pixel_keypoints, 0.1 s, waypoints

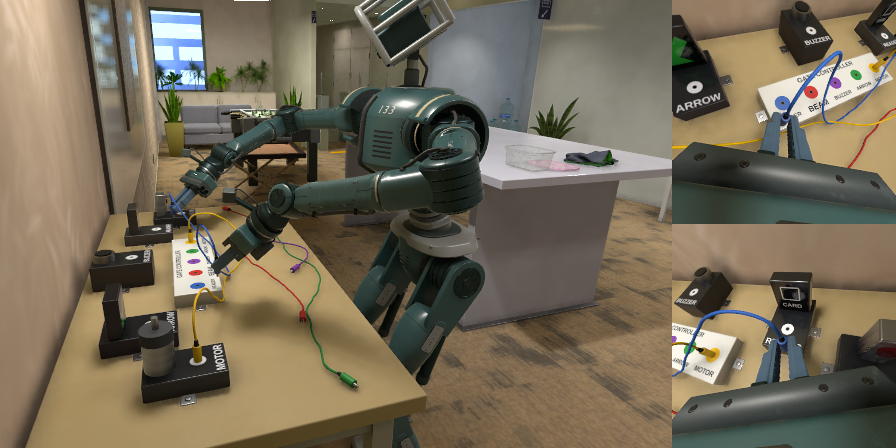R -455 -48 1299, -57 75 -35, -71 -22 67, 12. L -232 80 922, -70 59 40, 27 -30 91, 11. Base. Camera 460, 2 -95 -32

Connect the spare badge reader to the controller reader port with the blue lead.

R367428499341475502337472496 L421506500387555494381560506 B500500500
